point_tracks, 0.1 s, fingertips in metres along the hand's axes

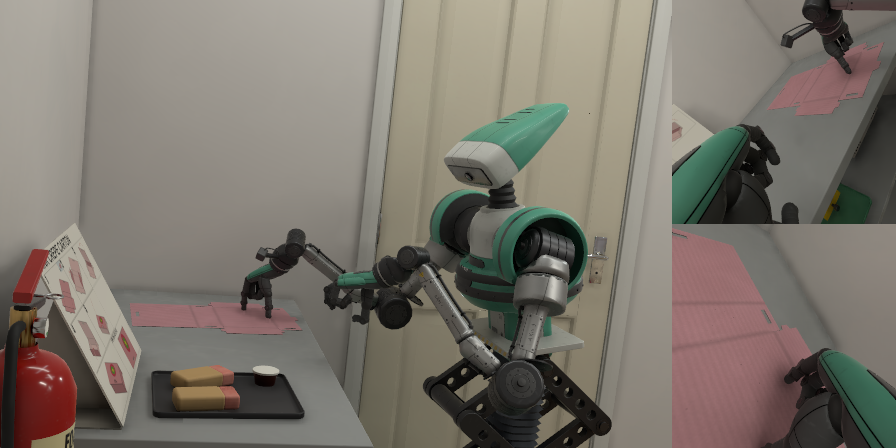R -212 226 2077, -10 99 12, -77 -15 62, 52, tips 15 1 126, 14 93 127, 6 44 72, -10 40 64, -21 39 57. L 13 205 1723, -34 91 22, 84 40 -36, 28, tips 16 -17 107, 16 -77 107, 6 -44 75, -10 -40 66, -21 -39 59. Base. Camera 498, 10 -99 -11
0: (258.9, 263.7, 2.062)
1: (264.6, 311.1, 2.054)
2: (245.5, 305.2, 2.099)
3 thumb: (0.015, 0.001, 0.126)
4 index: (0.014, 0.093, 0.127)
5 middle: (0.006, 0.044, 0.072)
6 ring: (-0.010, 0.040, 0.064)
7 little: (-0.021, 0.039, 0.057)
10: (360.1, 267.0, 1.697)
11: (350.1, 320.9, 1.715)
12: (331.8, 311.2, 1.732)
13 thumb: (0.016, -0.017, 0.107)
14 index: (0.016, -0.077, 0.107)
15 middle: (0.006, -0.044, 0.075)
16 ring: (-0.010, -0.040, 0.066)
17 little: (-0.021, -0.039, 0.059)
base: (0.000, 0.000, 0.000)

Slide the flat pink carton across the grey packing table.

0: (265.1, 268.5, 2.044)
1: (268.8, 315.5, 2.041)
2: (254.4, 311.1, 2.075)
3 thumb: (0.016, 0.013, 0.127)
4 index: (0.015, 0.081, 0.128)
5 middle: (0.006, 0.044, 0.069)
6 ring: (-0.010, 0.040, 0.061)
7 little: (-0.020, 0.039, 0.054)
10: (363.0, 272.2, 1.694)
11: (350.9, 325.1, 1.716)
12: (333.5, 314.2, 1.735)
